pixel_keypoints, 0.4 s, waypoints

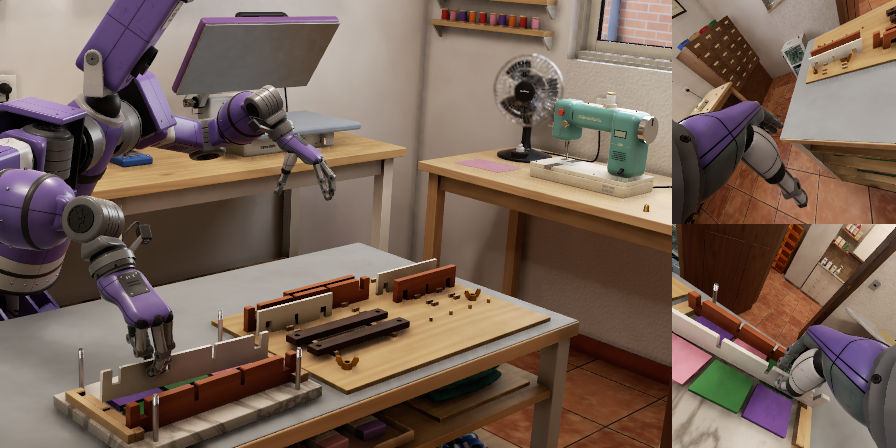R -261 199 1372, 1 96 27, 70 18 -69, 1, tips 16 39 124, 24 55 126, 7 55 125, -10 42 56. L -75 -73 2224, -5 96 27, -98 -10 19, 96, tips 15 12 123, 21 -106 124, 4 -106 125, -13 -107 122. Base. Camera 654, 4 -96 -27

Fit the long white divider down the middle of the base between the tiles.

R312594501314710500320715502t502515495i498492497m499494497r500499500 L469375500 B500500500
